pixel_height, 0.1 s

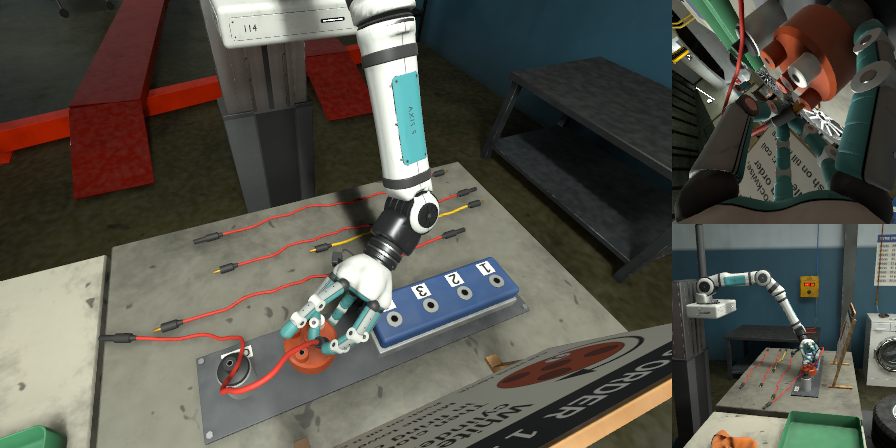R -5 504 200, -55 48 -68, 78 2 -62, 14, tips 0 -18 147, 101 -32 138, 7 11 145, -9 10 145, -89 -29 145. Base. Camera 637, 2 75 66, 100 -2 0

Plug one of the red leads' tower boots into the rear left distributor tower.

R326338131496500504486t499512494i493502505m502492498r501491496l500500500 B500500500
